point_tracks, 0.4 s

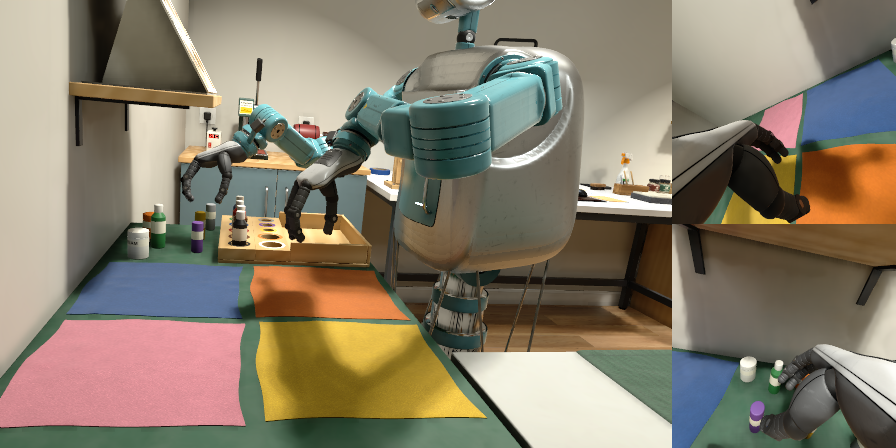R -284 -61 1099, -14 95 -29, -99 -11 9, 49, tips 15 15 125, 22 79 125, 4 79 125. L -39 9 843, -9 97 22, 66 -10 74, 60, tips 15 -10 124, 21 -85 125, 4 -84 125. Base. Camera 1131, 9 -97 -22
0: (214.6, 144.4, 1.133)
1: (218.8, 196.4, 1.096)
2: (187.9, 192.8, 1.102)
3: (0.015, 0.015, 0.125)
4: (0.022, 0.079, 0.125)
5: (0.004, 0.079, 0.125)
10: (317.8, 156.2, 0.817)
11: (327.7, 225.9, 0.873)
12: (294.1, 231.4, 0.814)
13: (0.015, -0.010, 0.124)
14: (0.021, -0.085, 0.125)
15: (0.004, -0.084, 0.125)
base: (0.000, 0.000, 0.000)

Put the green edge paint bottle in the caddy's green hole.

0: (185.1, 155.5, 1.156)
1: (188.1, 206.8, 1.118)
2: (158.0, 203.3, 1.124)
3: (0.016, 0.014, 0.125)
10: (317.7, 156.1, 0.817)
11: (327.7, 225.9, 0.873)
12: (294.0, 231.4, 0.814)
